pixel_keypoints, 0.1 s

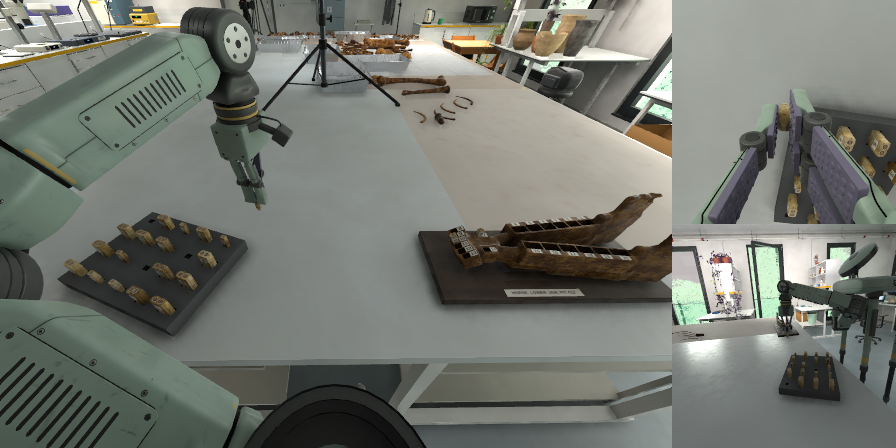R -157 -63 496, -1 73 69, -21 67 -71, 9. Base. Head -1 43. Camera 451, 0 -73 -68

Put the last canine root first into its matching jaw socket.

R441364474451448474448458482
